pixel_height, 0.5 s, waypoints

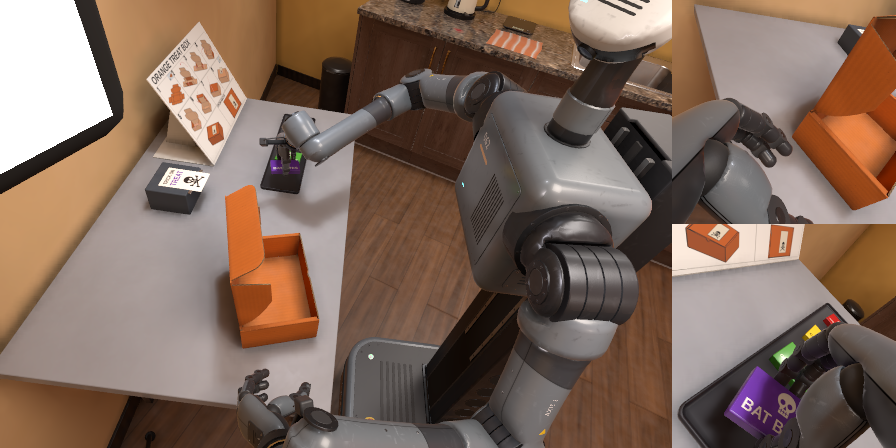R -65 731 913, -2 100 0, -22 -1 98, 46, tips 17 13 124, 26 75 125, 6 75 125, -15 74 121. L -8 676 248, 38 59 71, 92 -29 -25, 60, tips 17 -8 124, 27 -85 125, 6 -85 124, -16 -85 121. Base. Camera 804, 9 73 68, 99 -12 0

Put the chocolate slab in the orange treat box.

R286172093501432500485t501512499i499493499m500497499r500499500 L282384127500500500499t500500500i500500500r500500500 B500500500
